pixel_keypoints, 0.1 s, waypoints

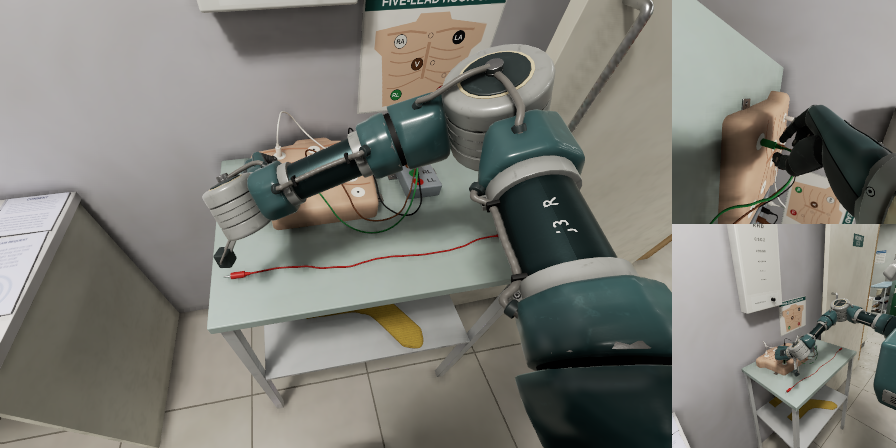R -102 -73 631, 55 -4 83, -72 -52 46, 8, tips 15 30 125, 16 64 125, 6 43 74, -10 41 66, -21 39 60. Base. Head -10 50. Camera 528, 0 -64 -77

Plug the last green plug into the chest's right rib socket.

R400437499454449497443438501t500500499i499500500m500500500l501500498 B500500500 E502499
